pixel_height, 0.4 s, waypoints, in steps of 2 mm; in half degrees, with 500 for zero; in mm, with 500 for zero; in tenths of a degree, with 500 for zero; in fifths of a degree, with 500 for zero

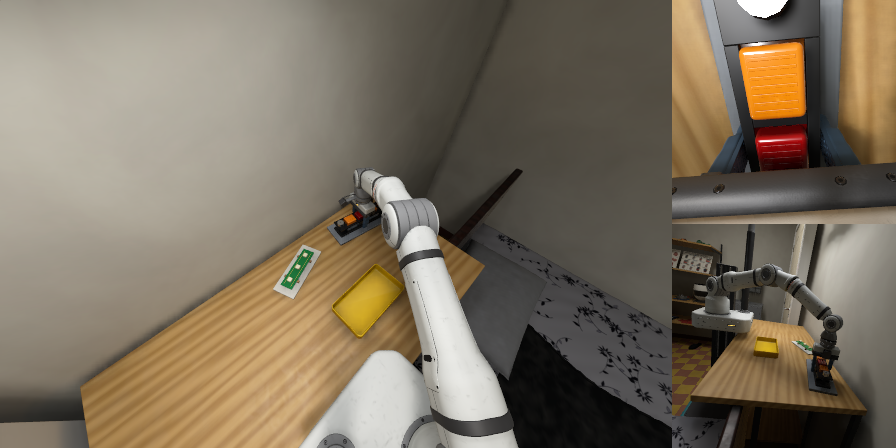R 103 727 632, 1 100 -1, -54 1 84, 60. Base. Head 45 50. Camera 1633, 0 77 64, 100 0 0

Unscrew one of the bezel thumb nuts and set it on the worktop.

R360221453500500500490 B500500500 E497499
